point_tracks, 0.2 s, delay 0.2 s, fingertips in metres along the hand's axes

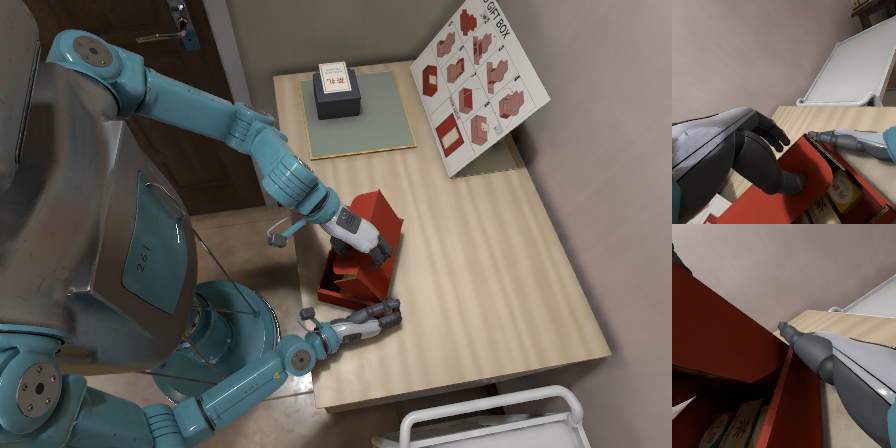R 88 150 873, 36 -69 62, 93 34 -16, 0, tips 64 96 79, 23 80 105, 5 84 111. L 47 63 748, 14 49 86, -93 -23 28, 46, tips 15 -14 124, 21 -75 125, 4 -75 126. Base. Camera 1704, 1 -45 -89
0: (357.1, 337.9, 0.798)
1: (370.5, 289.0, 0.874)
2: (379.0, 292.2, 0.871)
3 thumb: (0.064, 0.096, 0.079)
4 index: (0.023, 0.080, 0.105)
5 middle: (0.005, 0.084, 0.111)
10: (353.7, 225.8, 0.645)
11: (343.4, 251.8, 0.758)
12: (376.5, 260.5, 0.739)
13 thumb: (0.015, -0.014, 0.124)
14 index: (0.021, -0.075, 0.125)
15 middle: (0.004, -0.075, 0.126)
base: (0.000, 0.000, 0.000)

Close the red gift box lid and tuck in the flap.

0: (357.3, 337.8, 0.798)
1: (370.7, 288.9, 0.875)
2: (379.2, 292.2, 0.871)
4 index: (0.023, 0.081, 0.105)
5 middle: (0.005, 0.084, 0.112)
10: (345.0, 230.0, 0.669)
11: (337.8, 255.2, 0.781)
12: (367.3, 262.9, 0.764)
13 thumb: (0.014, -0.019, 0.124)
